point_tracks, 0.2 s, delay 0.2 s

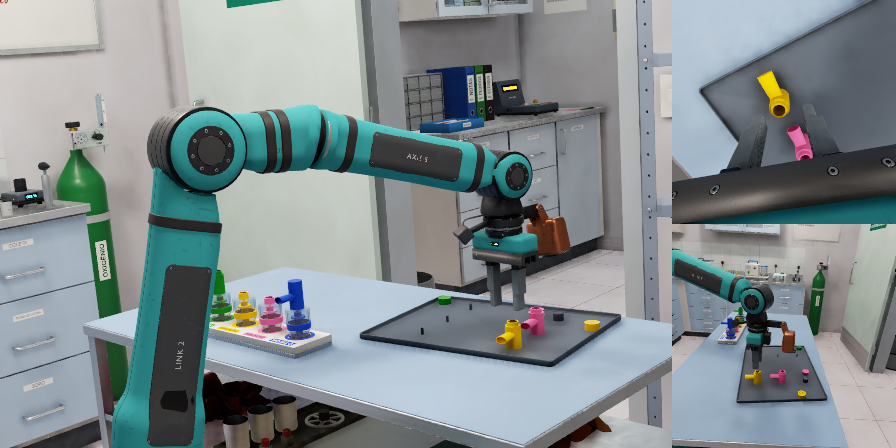R 300 135 1652, 8 98 17, -64 -8 77, 40. Camera 530, -8 -98 -17
0: (502.9, 232.8, 1.632)
1: (520.0, 302.5, 1.629)
2: (493.1, 297.6, 1.675)

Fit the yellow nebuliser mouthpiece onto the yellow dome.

0: (507.5, 234.1, 1.628)
1: (524.9, 303.9, 1.625)
2: (498.0, 299.0, 1.672)
